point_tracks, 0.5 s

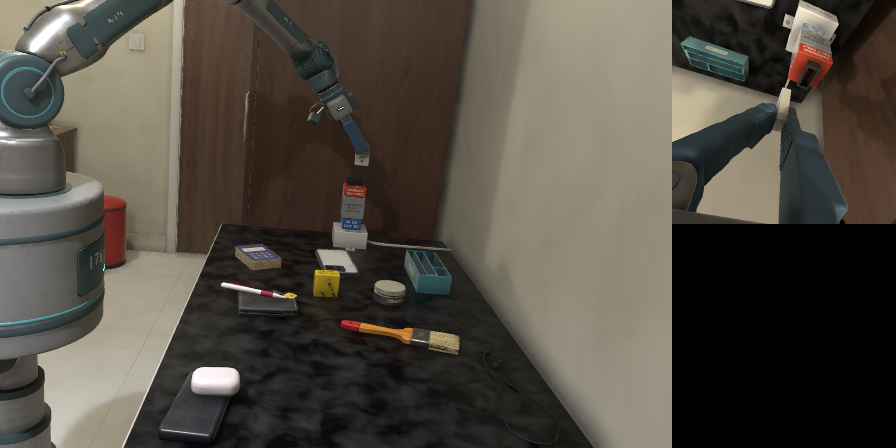R 66 -188 1558, 49 82 30, -9 -30 95, 11. Base. Camera 1309, 10 -96 -27
0: (338.1, 106.4, 1.522)
1: (362.0, 149.4, 1.544)
2: (360.5, 147.2, 1.573)
base: (0.000, 0.000, 0.000)

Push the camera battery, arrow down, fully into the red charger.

0: (332.9, 117.7, 1.560)
1: (356.1, 159.2, 1.587)
2: (355.3, 157.6, 1.606)
